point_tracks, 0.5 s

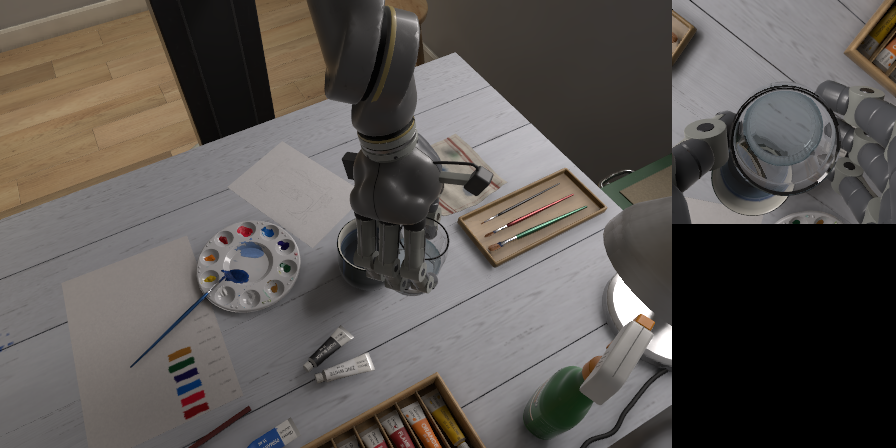R 104 34 625, 27 67 69, -47 72 -51, 64, tips 0 -45 176, 30 32 178, 0 43 178, -30 33 178. Camera 692, -2 -56 -83
0: (398.5, 182.3, 0.542)
1: (426.8, 226.1, 0.646)
2: (401.8, 274.5, 0.603)
3: (0.000, -0.045, 0.176)
4: (0.030, 0.032, 0.178)
5: (0.000, 0.043, 0.178)
6: (-0.030, 0.033, 0.178)

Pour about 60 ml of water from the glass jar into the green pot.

0: (324.0, 157.1, 0.551)
1: (346.4, 198.3, 0.666)
2: (339.5, 240.0, 0.627)
3: (0.000, -0.026, 0.172)
4: (0.030, 0.022, 0.176)
5: (0.000, 0.032, 0.177)
6: (-0.030, 0.022, 0.176)
